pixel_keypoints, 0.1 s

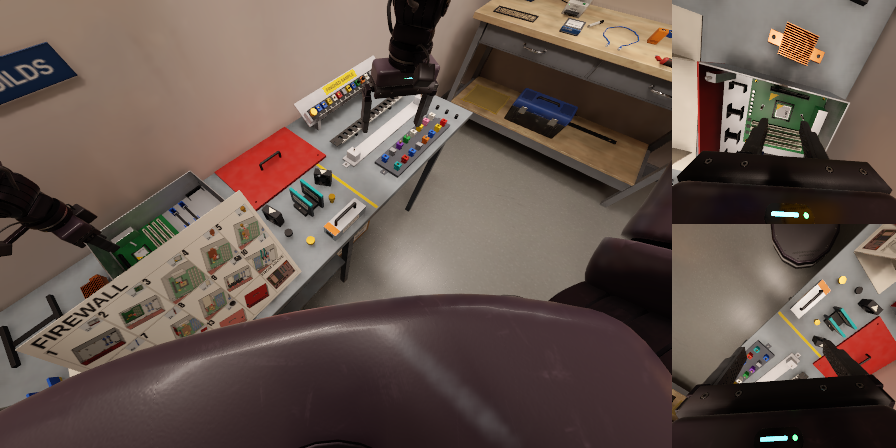R 123 -222 506, 0 49 87, -99 14 -8, 110. L -594 48 595, 0 48 88, -87 -44 24, 45. Base. Camera 672, 0 -49 -87

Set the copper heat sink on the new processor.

R569258499 L206504471245532470272542482 B500500500
